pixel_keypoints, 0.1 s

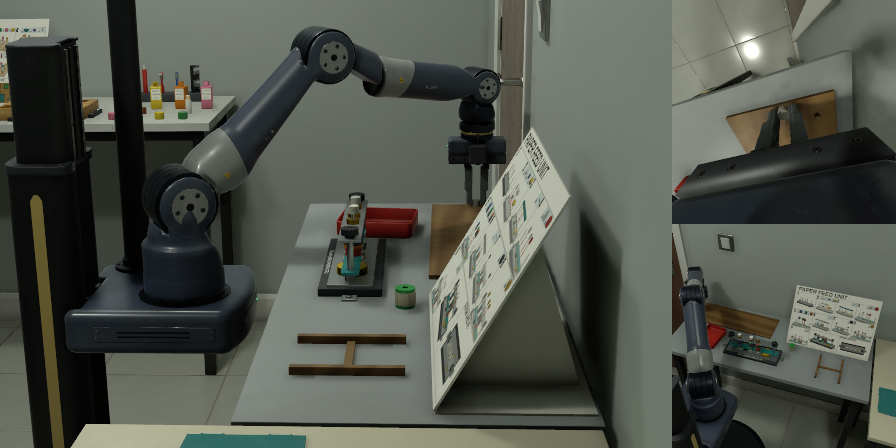R 278 -52 2225, 2 96 26, 100 0 -7, 16. Base. Camera 570, -2 -96 -27

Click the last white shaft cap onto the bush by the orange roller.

R639362499633450498643450499 B500500500
